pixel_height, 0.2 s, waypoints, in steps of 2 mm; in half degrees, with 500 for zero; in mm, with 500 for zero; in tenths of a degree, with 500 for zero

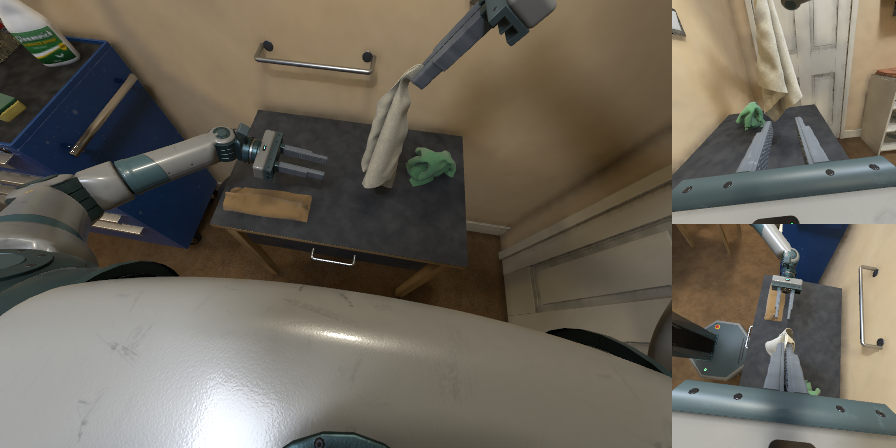R 144 275 395, -49 87 8, 16 -1 99, 2. L -40 548 416, 97 18 -15, -15 -1 -99, 40. Base. Camera 1471, 0 91 41, 100 0 0

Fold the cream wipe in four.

R422076598500500500502 L320167462 B500500500
